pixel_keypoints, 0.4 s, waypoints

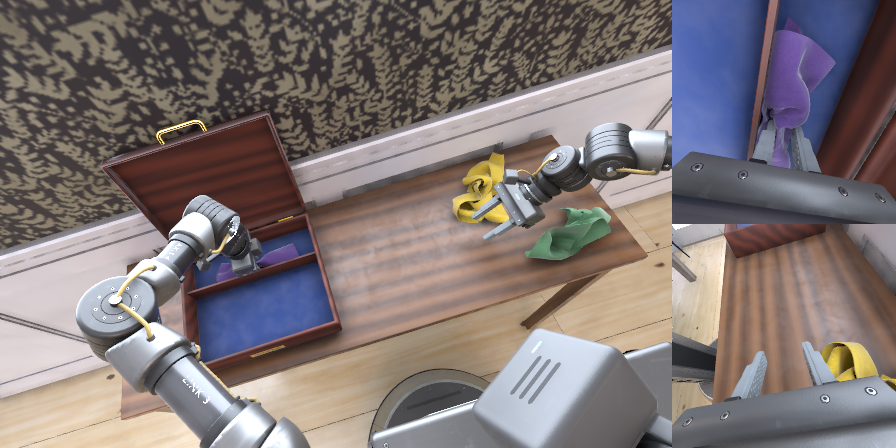R 351 3 867, -57 55 61, -25 -82 51, 50. L -216 105 966, 12 41 91, -28 -86 42, 22. Base. Camera 883, -15 -49 -86

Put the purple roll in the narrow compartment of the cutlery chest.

R690455500 L399526485414539488418564485
